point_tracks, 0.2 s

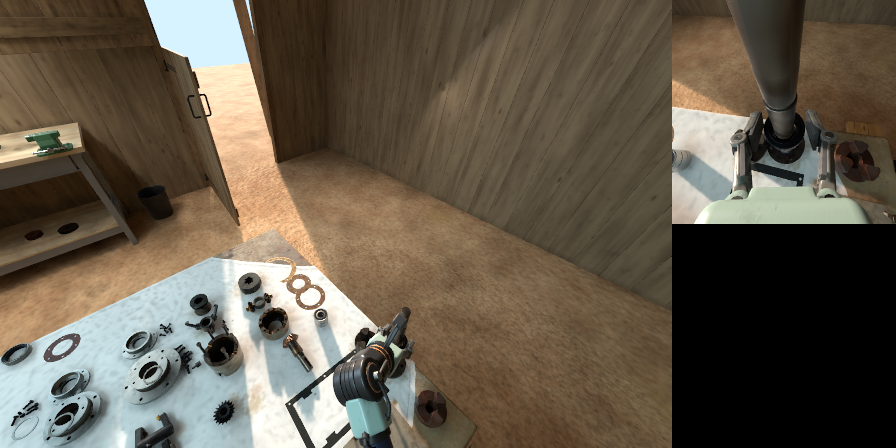R 162 296 657, 52 4 85, 77 40 -49, 54. Base. Camera 1556, 0 -77 -63
0: (380.3, 355.2, 0.554)
1: (384.7, 327.9, 0.675)
2: (410.2, 345.7, 0.639)
base: (0.000, 0.000, 0.000)

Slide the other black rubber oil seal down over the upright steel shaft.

0: (380.3, 355.0, 0.554)
1: (385.1, 328.0, 0.675)
2: (409.7, 345.2, 0.639)
